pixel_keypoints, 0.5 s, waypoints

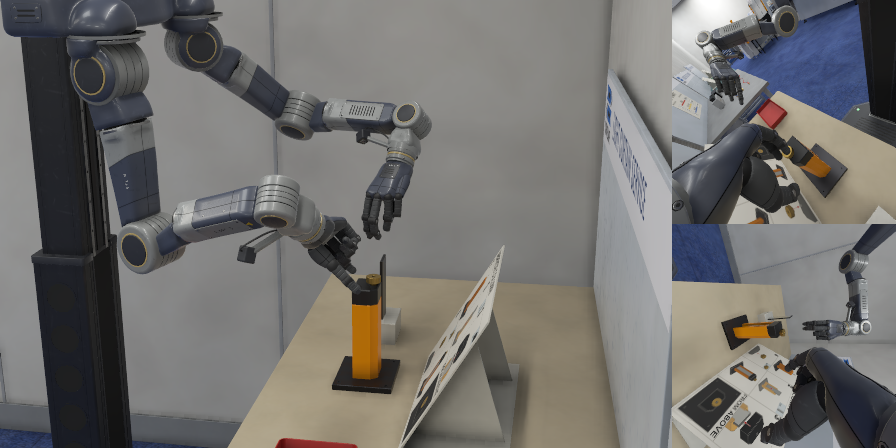R 28 91 1651, 66 71 25, -5 -29 96, 59, tips 15 -4 124, 16 97 126, 6 43 74, -10 40 66, -21 39 59. L 91 10 1971, 0 96 29, 48 -25 84, 42, tips 15 -19 124, 24 -76 125, 6 -76 125, -10 -40 66, -22 -40 59. Base. Camera 871, -1 -96 -29

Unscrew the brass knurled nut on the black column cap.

R469504499516589501514567498t500500501i500500500m500500500r500500500l500500500 L536469469551551464520558476t500502500i500499500m500499500r500500501l500500500 B500500500
